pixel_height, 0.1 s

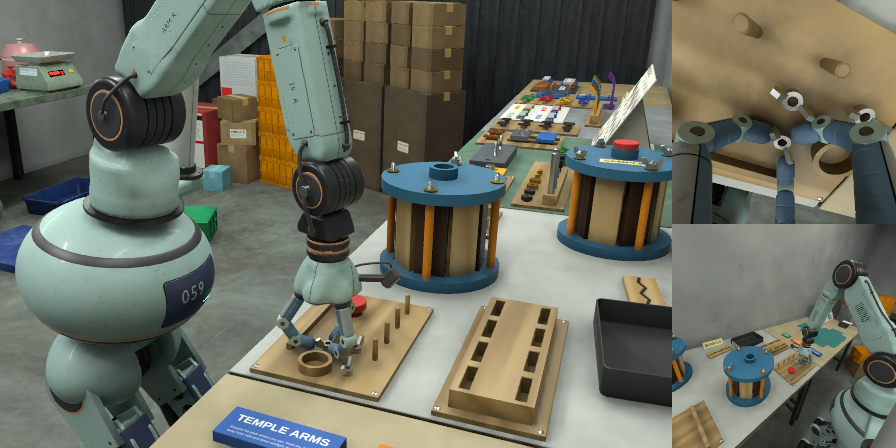R -11 508 884, -1 100 1, -50 0 -87, 25, tips 0 -20 132, 15 8 131, -21 14 129. Base. Camera 516, 0 33 94, 100 0 0

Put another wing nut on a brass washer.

R326348008500509500503t500502501i499500500m496501503 B500500500
